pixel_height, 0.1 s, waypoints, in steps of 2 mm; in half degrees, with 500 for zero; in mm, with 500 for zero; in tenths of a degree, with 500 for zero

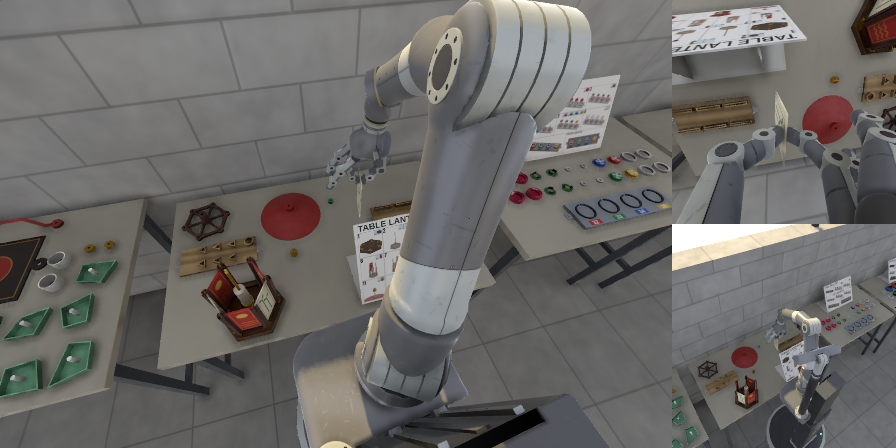R 75 589 595, -12 99 0, -99 -12 -8, 0, tips 0 -11 175, 30 95 176, 0 9 177, -30 95 176. Base. Camera 1681, 0 81 58, 100 0 0

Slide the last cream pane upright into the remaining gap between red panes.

R334181553499462500501t500522487i500500500m500464477r500501500 B500500501
